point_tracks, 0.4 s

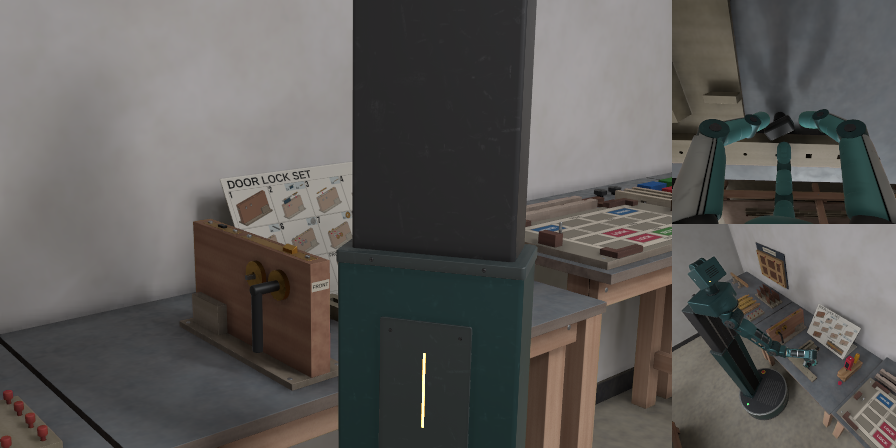R 213 149 1743, 0 97 22, 98 -4 17, 40, tips 0 -28 152, 25 14 152, -25 14 152. Base. Camera 592, 0 -97 -23
0: (440.3, 238.9, 1.717)
1: (424.7, 296.5, 1.738)
2: (453.0, 294.8, 1.748)
3: (0.000, -0.028, 0.152)
4: (0.025, 0.014, 0.152)
5: (-0.025, 0.014, 0.152)
base: (0.000, 0.000, 0.000)

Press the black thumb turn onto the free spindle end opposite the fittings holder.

0: (440.2, 242.9, 1.718)
1: (427.5, 300.2, 1.741)
2: (450.0, 298.8, 1.750)
3: (0.000, -0.021, 0.152)
4: (0.019, 0.011, 0.152)
5: (-0.021, 0.012, 0.152)
